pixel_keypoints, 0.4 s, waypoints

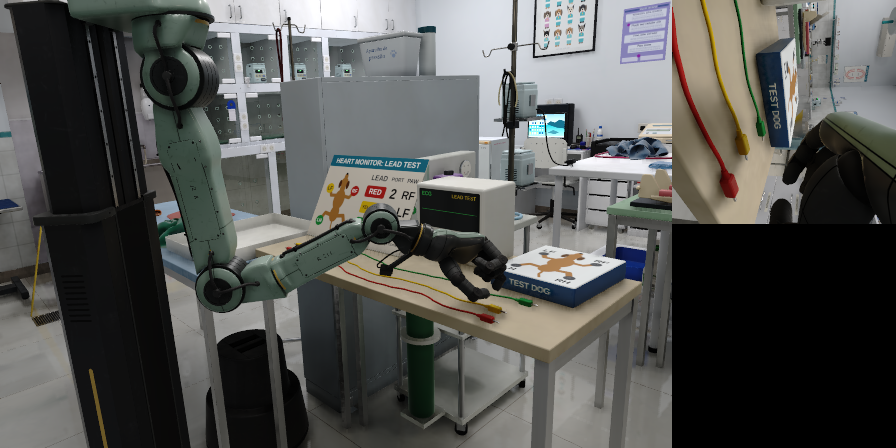R 310 134 946, 59 71 -38, 76 -33 56, 9, tips 22 36 129, 24 76 131, 8 52 89, -13 49 80. Base. Camera 436, -6 -97 -24

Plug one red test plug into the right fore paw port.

R620570503656646500667634503t500500500i500500500m499500500r500500500 B500500500
